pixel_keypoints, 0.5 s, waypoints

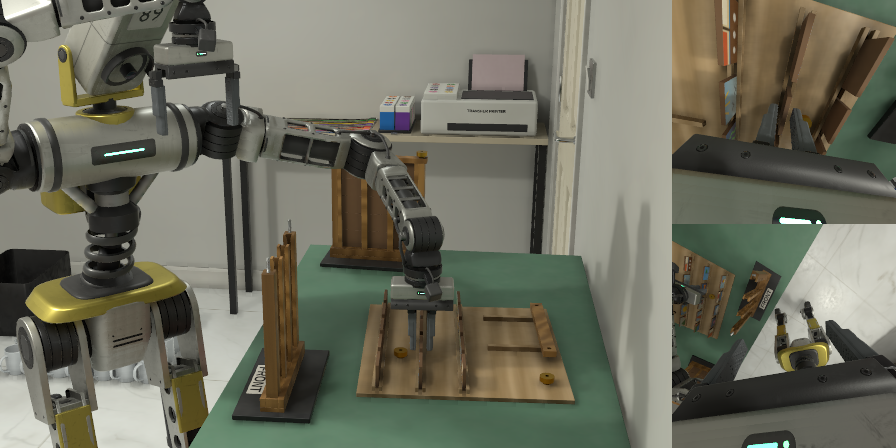R -213 -157 1418, 1 95 30, -81 19 -55, 110. L 156 216 1680, 1 95 31, -99 -2 10, 19. Base. Camera 762, -1 -95 -30

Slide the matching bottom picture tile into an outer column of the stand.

R358229500 L585591502574681502592682502 B500500500
